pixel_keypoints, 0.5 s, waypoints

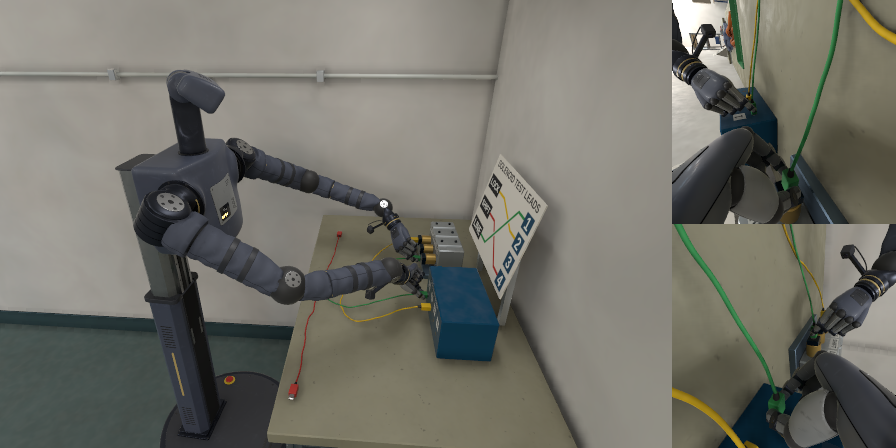R 277 222 1299, 73 62 30, -6 -38 92, 5, tips 20 34 123, 15 62 125, 7 45 63, -10 43 56, -22 42 51. L 296 122 1498, 76 62 19, 23 -53 82, 5, tips 18 -33 124, 15 -61 125, 7 -45 63, -10 -43 56, -22 -42 51. Base. Camera 856, 0 -89 -46

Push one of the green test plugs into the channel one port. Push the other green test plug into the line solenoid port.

R565572496591605499589602492t498526489i505471487m500500500r500499500l500499500 L556516501580544497581546504t501472488i506528487m500500500r499500500l500500500 B500500500
